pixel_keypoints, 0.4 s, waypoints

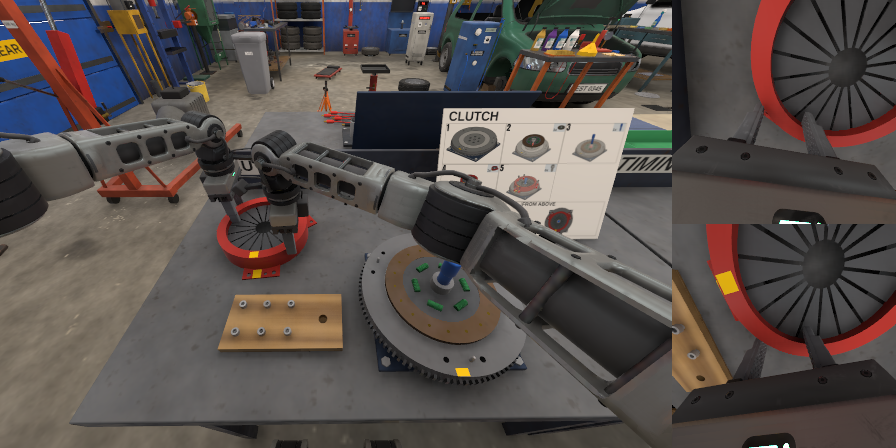R -101 34 530, 0 72 69, -9 -69 72, 52. L -255 -37 600, 1 70 72, 10 71 -69, 53. Base. Head 0 44. Camera 437, 0 -72 -70

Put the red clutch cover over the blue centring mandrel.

R448433468455518478459487471 L379401449392481454401455451 B500500500 E500500
